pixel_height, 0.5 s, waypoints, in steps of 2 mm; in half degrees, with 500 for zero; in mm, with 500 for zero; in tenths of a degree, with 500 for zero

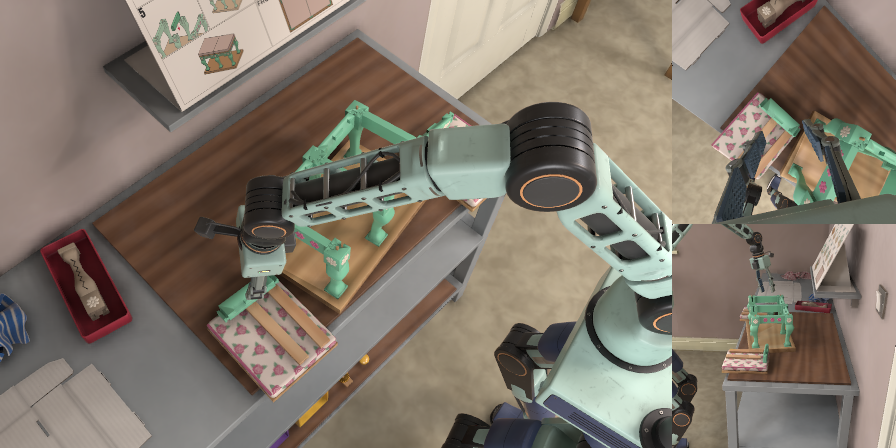R -122 997 512, -18 97 17, -16 -20 97, 66. Base. Camera 1966, 2 85 52, 100 -2 0

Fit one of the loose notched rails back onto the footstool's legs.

R255289465501586550572 B500500500
